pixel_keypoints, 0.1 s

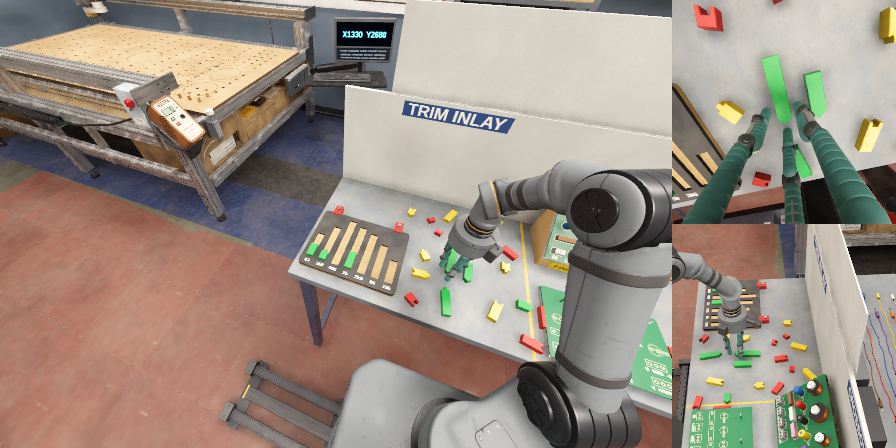R 341 137 751, 2 64 77, 100 -7 4, 40. Base. Camera 680, 0 -64 -77

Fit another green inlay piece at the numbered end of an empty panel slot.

R627533500605568500619566499 B500500500
